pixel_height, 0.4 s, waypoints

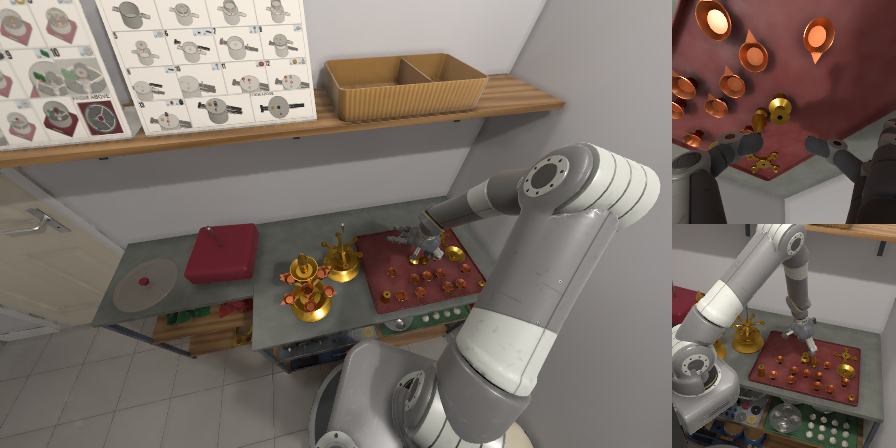R 344 795 518, 14 96 23, -79 -4 61, 50, tips 0 -38 160, 30 125 157, 0 36 162, -30 122 160. Base. Head 18 50. Camera 908, 0 77 64, 100 0 0

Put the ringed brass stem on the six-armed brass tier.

R415253074500499500501t500500501i500500500m500500501r500503497 B500500500
